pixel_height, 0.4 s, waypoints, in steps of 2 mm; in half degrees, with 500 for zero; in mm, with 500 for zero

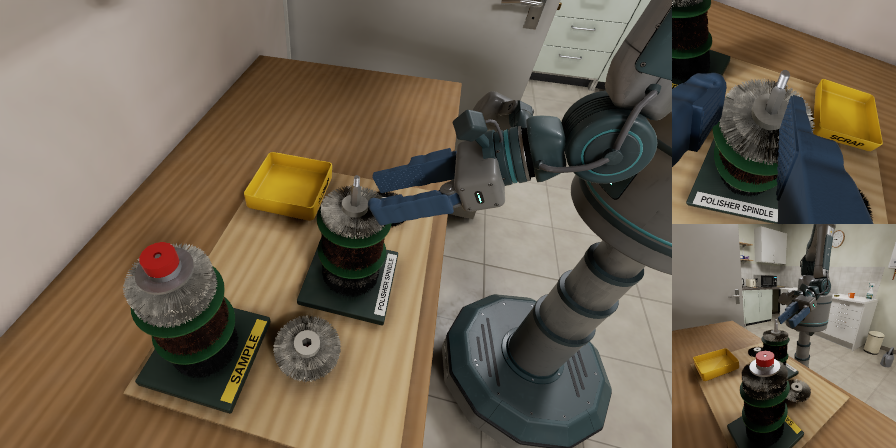R 70 351 395, -85 48 23, 25 -2 97, 43. Camera 1443, 1 74 67, 100 -1 0

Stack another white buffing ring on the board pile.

R357187533501500501500
